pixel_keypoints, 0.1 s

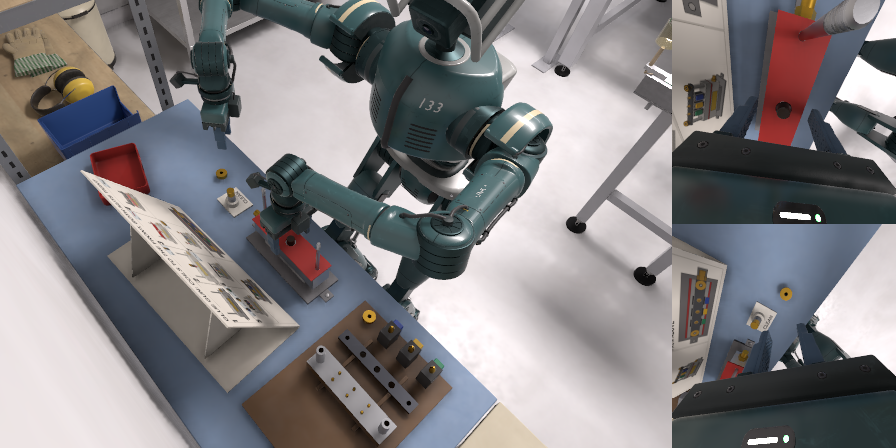R -252 -196 1105, -7 56 83, 7 -82 56, 36. L -97 29 1046, -5 55 83, 74 -54 41, 72. Base. Camera 984, 6 -55 -83

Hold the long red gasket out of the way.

R381307500 L453474508466510503442535512
